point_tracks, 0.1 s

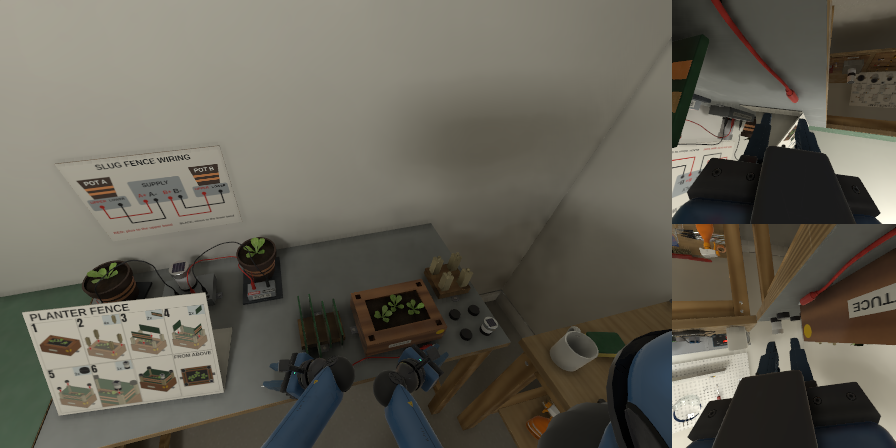R 283 357 822, 73 -5 68, -61 -51 61, 20. L -170 409 803, -79 30 54, -22 68 -70, 36. Base. Camera 1757, 0 -72 -69
0: (413.9, 369.7, 0.740)
1: (443.7, 358.3, 0.810)
2: (432.0, 347.1, 0.834)
10: (304.6, 374.0, 0.738)
11: (267.9, 386.2, 0.784)
12: (275.7, 364.6, 0.823)
base: (0.000, 0.000, 0.000)

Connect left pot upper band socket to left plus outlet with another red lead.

0: (414.1, 369.7, 0.740)
1: (443.9, 358.3, 0.810)
2: (432.1, 347.1, 0.834)
10: (304.8, 377.5, 0.752)
11: (268.7, 389.6, 0.796)
12: (276.1, 368.2, 0.835)
